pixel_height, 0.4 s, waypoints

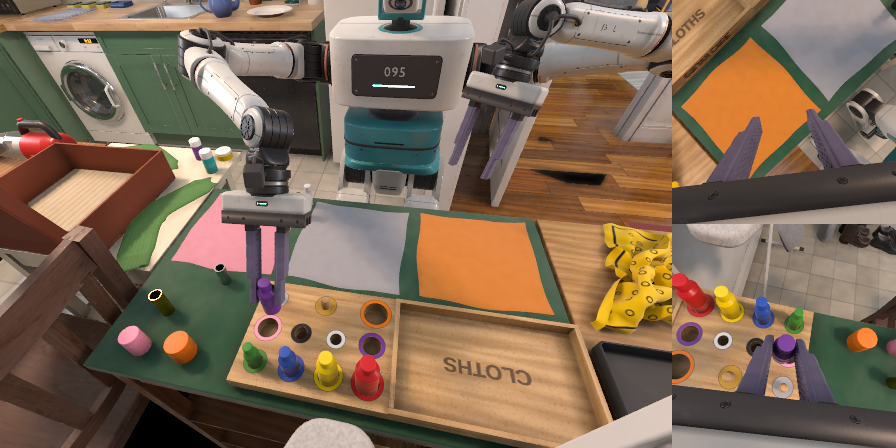R -131 430 277, -8 82 -57, -99 0 13, 28. L 260 375 538, -25 94 -23, -68 0 73, 62. Base. Camera 553, -3 70 71, 100 5 0

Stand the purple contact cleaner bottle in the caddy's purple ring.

R361319112500493500491 L470165178 B500500500
